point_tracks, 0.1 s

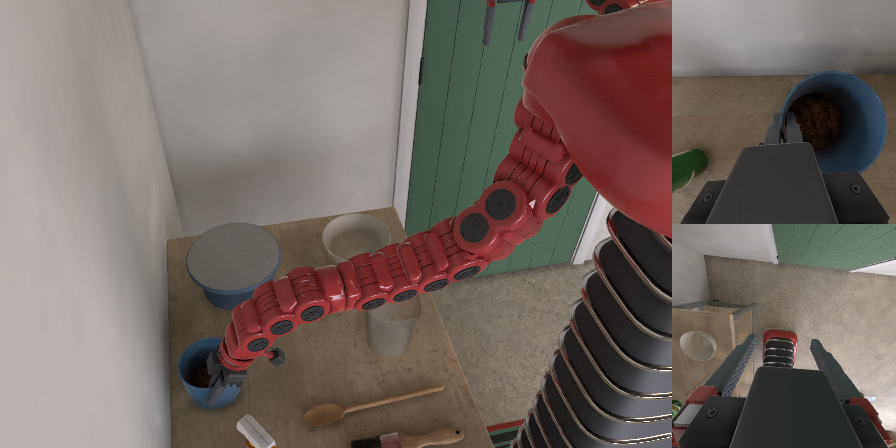R 409 -454 1531, 1 72 69, 98 -15 15, 80. L -248 341 1245, -44 68 58, -26 -72 65, 7. Camera 2047, 0 -72 -69
0: (512.2, -11.7, 1.448)
1: (483.6, 38.7, 1.523)
2: (522.1, 34.4, 1.538)
10: (230.5, 361.0, 1.175)
11: (209.2, 388.7, 1.254)
12: (211.0, 400.8, 1.237)

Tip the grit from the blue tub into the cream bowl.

0: (512.2, -11.7, 1.448)
1: (483.5, 38.7, 1.523)
2: (522.1, 34.4, 1.538)
10: (228.4, 353.3, 1.160)
11: (207.1, 383.5, 1.236)
12: (208.4, 392.5, 1.223)
